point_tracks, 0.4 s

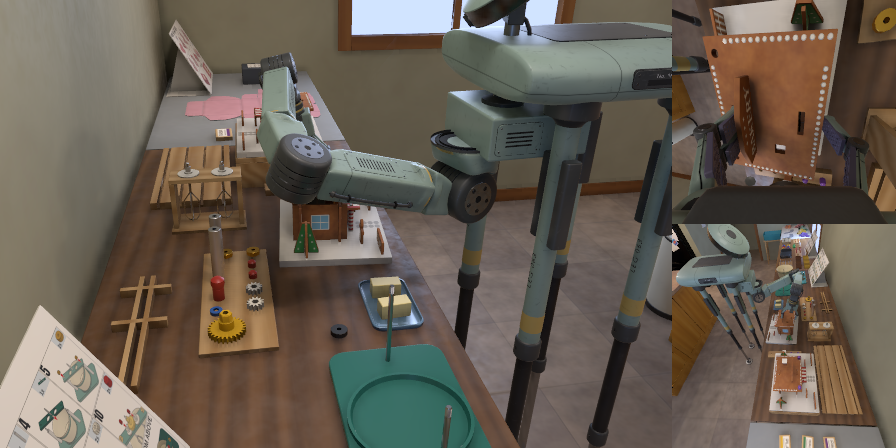R -68 -118 1411, 23 87 45, -97 24 3, 93. Base. Camera 678, 1 -89 -45
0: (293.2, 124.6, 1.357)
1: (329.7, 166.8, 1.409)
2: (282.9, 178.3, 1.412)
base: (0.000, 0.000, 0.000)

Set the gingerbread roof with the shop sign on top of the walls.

0: (293.4, 127.7, 1.357)
1: (329.1, 170.0, 1.408)
2: (284.2, 181.2, 1.412)
